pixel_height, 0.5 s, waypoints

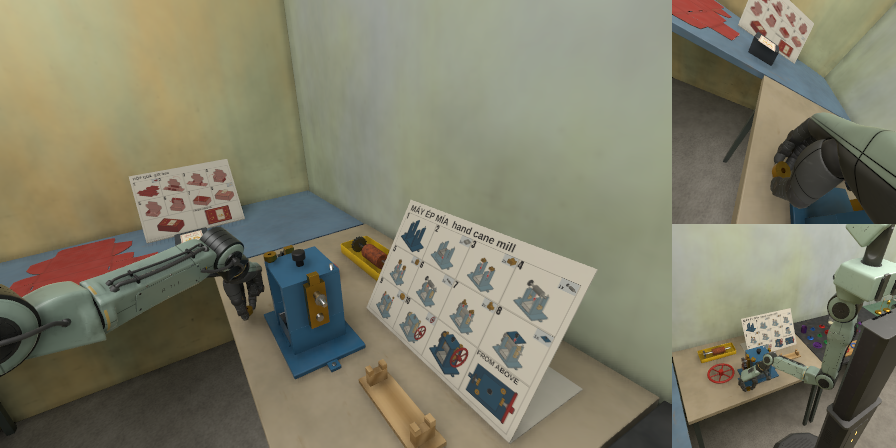R -281 508 719, 0 100 0, -6 0 100, 20, tips 19 37 148, 31 74 150, 8 76 150, -13 49 74. Base. Camera 553, -4 38 92, 99 10 0

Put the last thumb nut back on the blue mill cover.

R237268166499493500485t501515496i498492498m500492497r500502494 B500500500
